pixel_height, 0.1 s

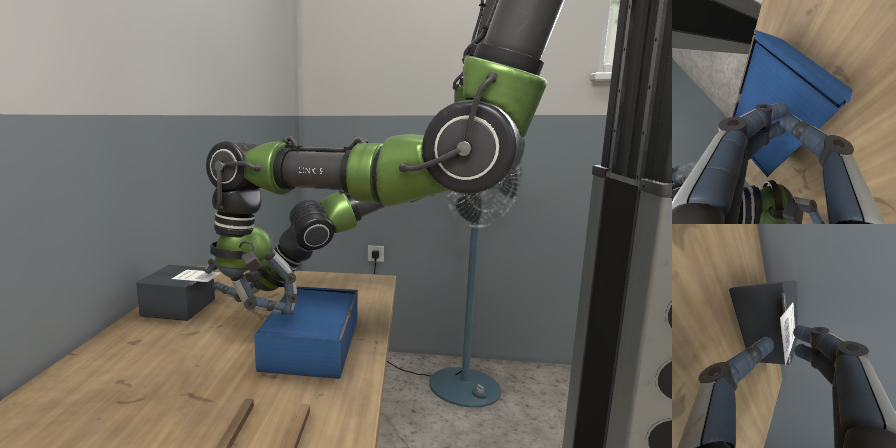R -244 319 931, -95 22 21, -22 -98 5, 22, tips 0 -20 146, 12 19 147, -12 19 146. L -87 299 731, 51 85 14, -81 53 -23, 0, tips 0 4 143, 12 -4 146, -12 -4 146. Base. Camera 396, 0 22 98, 100 0 0

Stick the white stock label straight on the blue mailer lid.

R211275077501500509499t500500500i500500500m500500500 L282304097500500500501t500501501i500500499m500500500 B500500500
